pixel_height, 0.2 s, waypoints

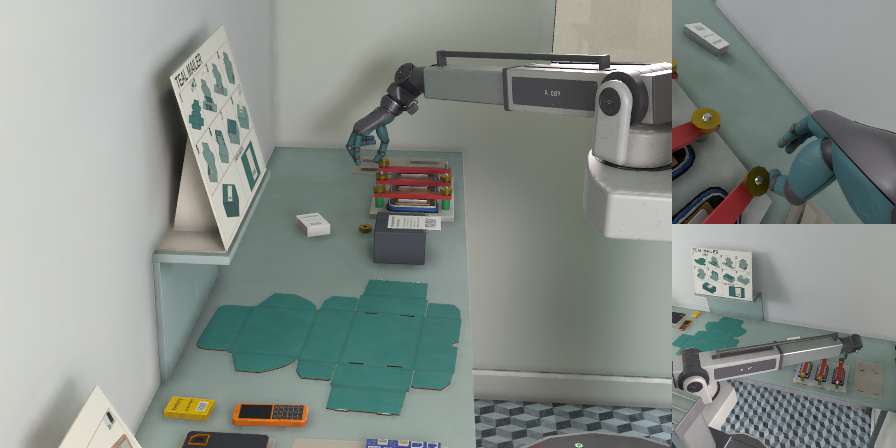R 85 872 2674, 0 100 0, -99 0 -17, 34, tips 16 28 120, 24 77 123, 6 77 123, -8 31 78, -18 32 70. Base. Camera 941, 0 37 93, 100 0 0

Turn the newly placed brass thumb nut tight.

R376159068500500500509t495490501i500499500r500500499l500500500 B500500500
